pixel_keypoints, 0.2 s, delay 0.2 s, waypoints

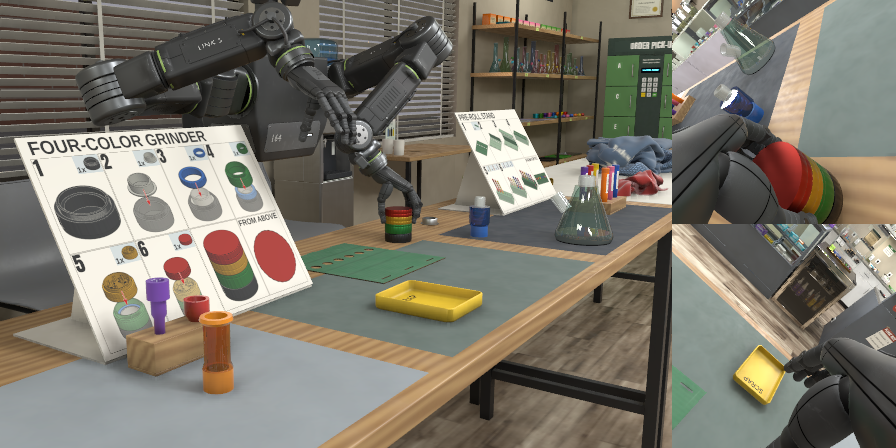R -15 -142 1168, 0 98 18, 82 10 -56, 81, tips 13 -10 103, 18 89 104, 3 89 105, -11 90 102, -24 88 86. L 134 -12 1549, 0 98 18, -100 1 -8, 52, tips 14 -9 104, 19 -73 105, 3 -73 105, -11 -66 102, -23 -67 92. Base. Camera 319, 0 -98 -18

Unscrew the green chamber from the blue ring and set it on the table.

R491258500467368500517371500 L562409501557495487565489516t499473495i499515500m501508499r501502500
